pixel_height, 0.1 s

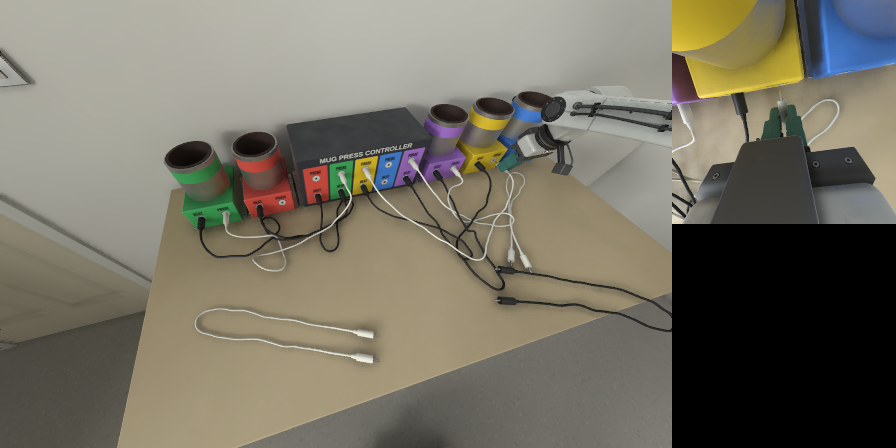R 508 443 531, -9 94 33, 97 0 26, 11. Base. Head -14 54. Camera 497, 0 81 58, 100 0 0

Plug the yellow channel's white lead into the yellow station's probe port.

R504164053502500501489 B500500500 E499500
